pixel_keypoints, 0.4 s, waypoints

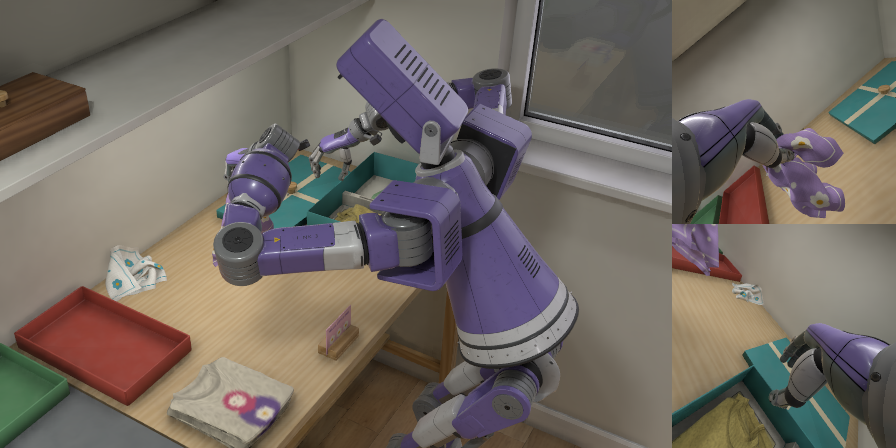R -17 -133 2186, -14 82 56, -99 -16 -1, 48, tips 15 15 124, 21 78 125, 4 78 126, -12 79 121. L -211 -85 1895, -14 74 66, 70 54 -46, 0, tips 16 -39 125, 22 -52 126, 8 -49 126, -13 -47 122. Base. Camera 1281, 0 -83 -55

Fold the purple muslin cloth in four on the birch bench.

R497371484502434486474429479t500500501i501500501m500500500r500500500 L412382501412447500406441500t503466482i497522489m497512493r500499500 B500500500
